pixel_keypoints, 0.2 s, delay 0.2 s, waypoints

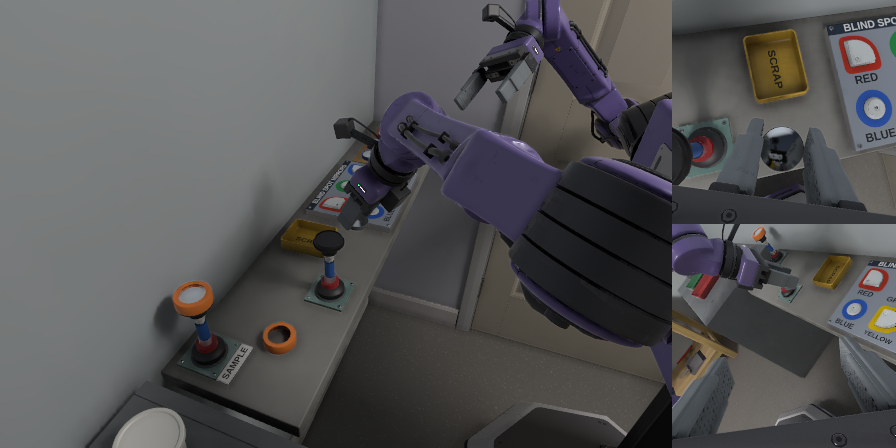R 266 -231 784, -61 77 -19, -43 -12 89, 94. L 33 -17 722, -34 51 79, 68 -44 58, 37. Base. Camera 518, -1 -80 -59

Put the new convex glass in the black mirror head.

R679242500 L539391406516456417495477415 B500500500
